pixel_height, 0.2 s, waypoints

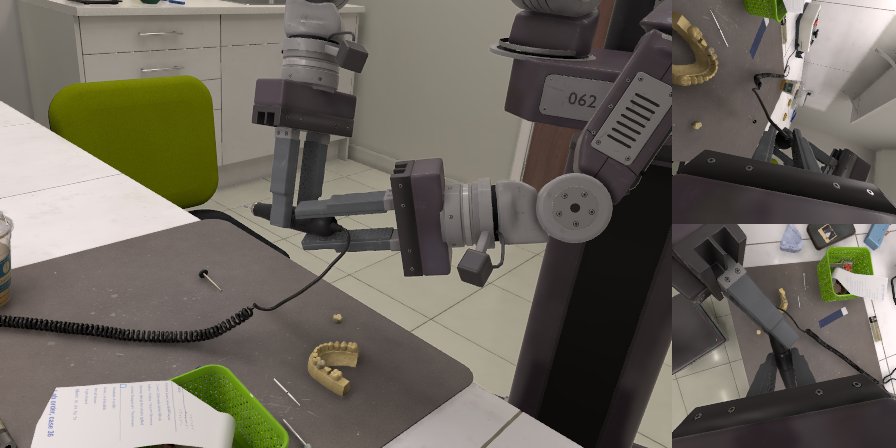R -29 268 598, -6 95 -30, -71 -25 -66, 26. L -8 264 568, -95 24 22, -24 -97 1, 26. Camera 393, 3 42 91, 100 -7 0

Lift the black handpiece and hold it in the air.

R293215125500500500505 L311224129499500500474
